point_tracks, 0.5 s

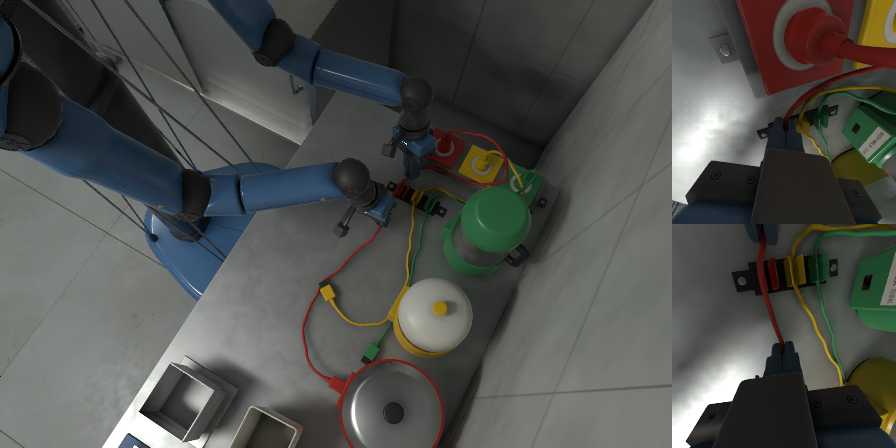R 109 -10 1202, 35 35 87, 82 33 -47, 6. L 183 -124 1235, 9 63 77, 59 58 -55, 5. Base. Camera 1174, -4 -33 -94
0: (366.2, 198.2, 1.098)
1: (377.1, 216.8, 1.208)
2: (386.5, 220.4, 1.196)
10: (412.8, 132.4, 1.143)
11: (415.2, 173.9, 1.228)
12: (408.0, 168.3, 1.242)
base: (0.000, 0.000, 0.000)

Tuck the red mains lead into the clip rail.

0: (367.7, 199.8, 1.102)
1: (378.5, 218.1, 1.212)
2: (388.4, 221.9, 1.200)
10: (414.6, 132.7, 1.148)
11: (417.5, 174.1, 1.232)
12: (409.7, 168.4, 1.247)
